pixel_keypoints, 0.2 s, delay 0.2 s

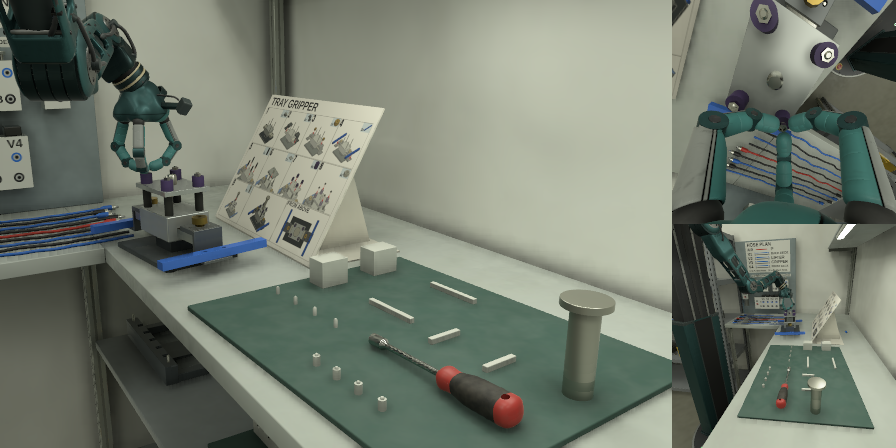R -342 -93 1179, 0 97 24, -79 15 -59, 14, tips 0 -15 136, 13 7 137, -14 8 137. Base. Camera 361, 0 -97 -26

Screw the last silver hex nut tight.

R307320499316418508306424493t500500500i501500500m501500500 B500500500
